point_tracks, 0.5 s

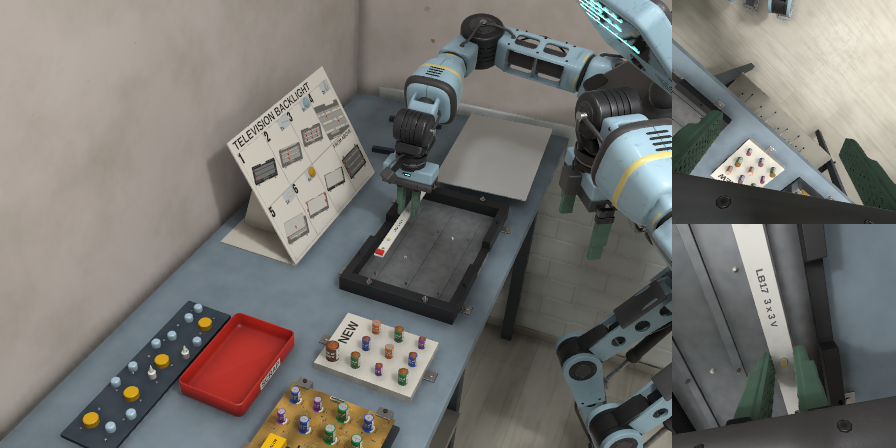R 159 -32 1668, 0 80 60, -90 -26 35, 19. L 390 7 1204, 1 80 61, 12 60 -79, 110. Base. Camera 1025, 1 -81 -59
0: (410.1, 162.6, 1.597)
1: (414.9, 210.9, 1.662)
2: (398.6, 206.4, 1.675)
10: (594.4, 163.9, 1.131)
11: (594.9, 252.8, 1.153)
12: (564.7, 203.5, 1.255)
base: (0.000, 0.000, 0.000)

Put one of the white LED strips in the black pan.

0: (405.7, 178.0, 1.590)
1: (406.5, 224.8, 1.658)
2: (398.0, 222.4, 1.665)
